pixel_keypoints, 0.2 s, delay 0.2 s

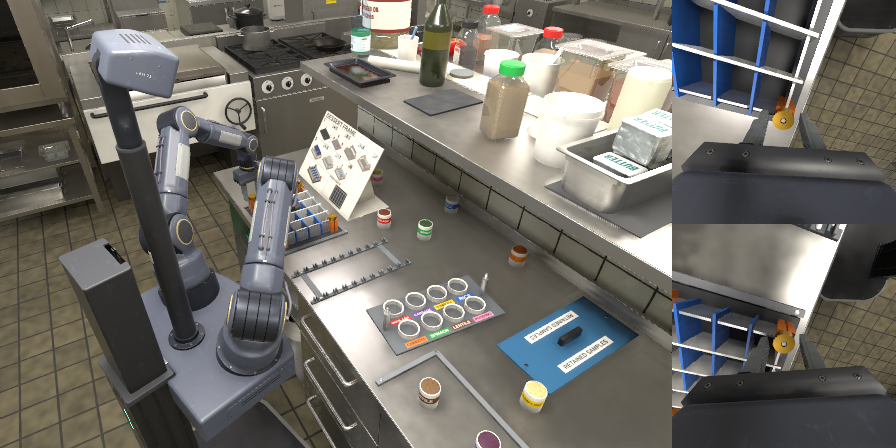R -186 27 1554, 1 81 59, -62 46 -63, 44. L -321 -110 1743, 0 81 59, -76 39 -53, 44. Base. Camera 1009, 0 -81 -59

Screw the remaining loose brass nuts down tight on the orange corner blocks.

R442459492 L411409494 B500500500
